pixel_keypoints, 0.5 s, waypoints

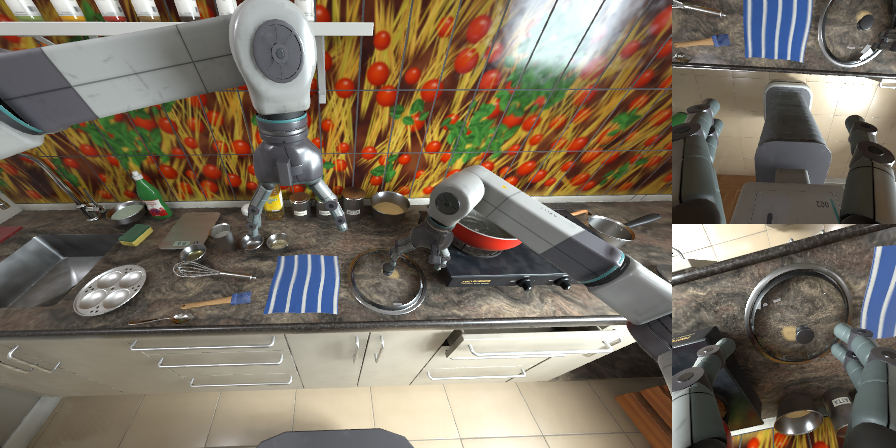R 216 103 609, -7 67 74, -99 -16 5, 104, tips 0 -61 146, 12 59 147, -12 59 147. L -65 0 381, 0 75 66, 100 -2 2, 126, tips 0 75 145, 12 -74 147, -12 -74 147. Camera 657, 0 -75 -67

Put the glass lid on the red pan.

R561510657569551629539546634t500513500i500479500m500479500 L450400497504498497417500498
